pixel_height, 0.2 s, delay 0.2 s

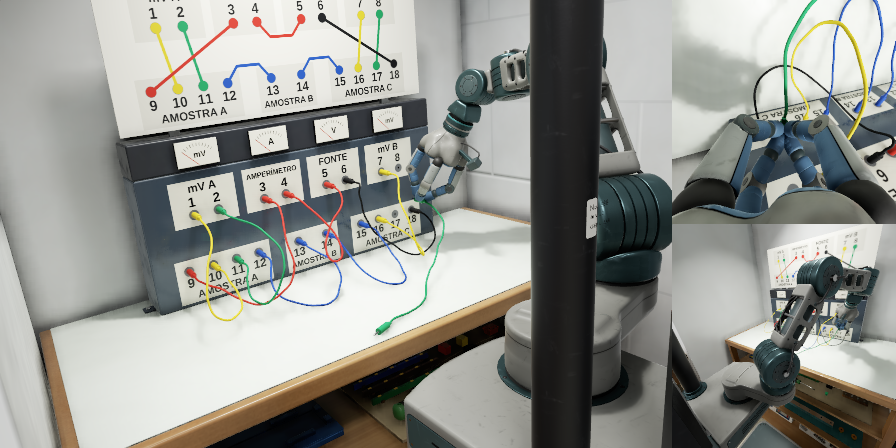R 165 305 1223, -46 86 23, -83 -51 25, 3, tips 0 -13 157, 12 0 157, 0 9 156, -8 0 156. Base. Camera 441, -3 28 96, 99 10 0

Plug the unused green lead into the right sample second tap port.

R412207098501500501497t500523485i466500474m500469476r532500475 B500500500
